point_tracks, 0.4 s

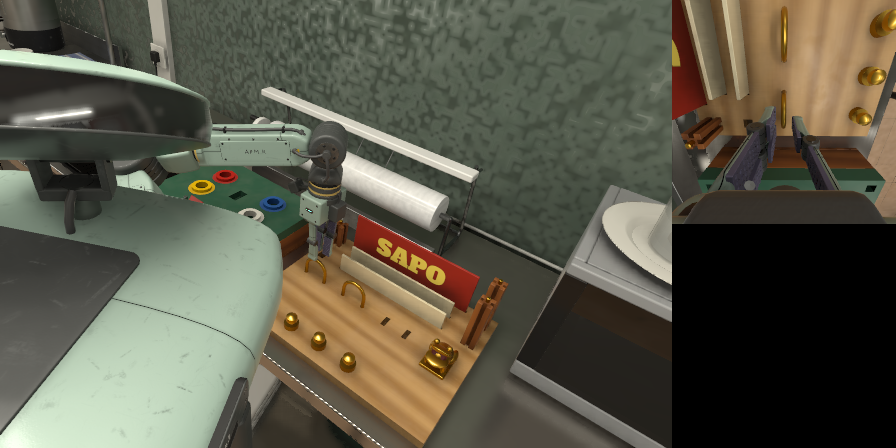R -38 53 936, -10 80 59, -60 42 -68, 20. Base. Camera 704, 11 -80 -59
0: (322.0, 201.3, 0.865)
1: (323.1, 243.5, 0.949)
2: (311.2, 252.1, 0.922)
base: (0.000, 0.000, 0.000)

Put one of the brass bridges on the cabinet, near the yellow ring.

0: (321.6, 204.7, 0.870)
1: (322.8, 246.4, 0.954)
2: (311.0, 255.0, 0.927)
